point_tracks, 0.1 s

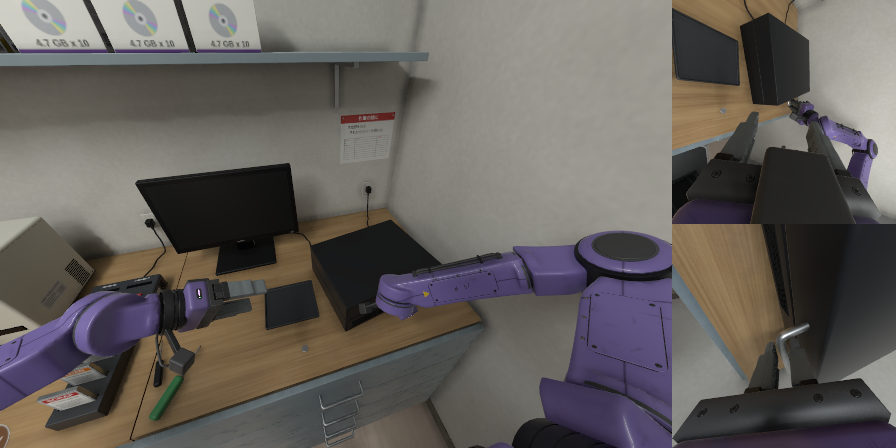R 192 228 664, 30 37 88, -43 -77 47, 20. L -174 151 466, 70 6 71, 57 -64 -51, 70. Camera 686, 0 -79 -61
0: (397.7, 296.6, 0.558)
1: (403.9, 306.5, 0.654)
2: (396.3, 293.9, 0.673)
10: (182.3, 307.8, 0.380)
11: (259.5, 285.0, 0.443)
12: (243.0, 305.6, 0.489)

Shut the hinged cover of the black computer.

0: (397.4, 296.0, 0.555)
1: (404.1, 307.0, 0.649)
2: (395.6, 292.8, 0.670)
10: (182.4, 307.7, 0.381)
11: (259.6, 284.9, 0.443)
12: (243.0, 305.5, 0.489)
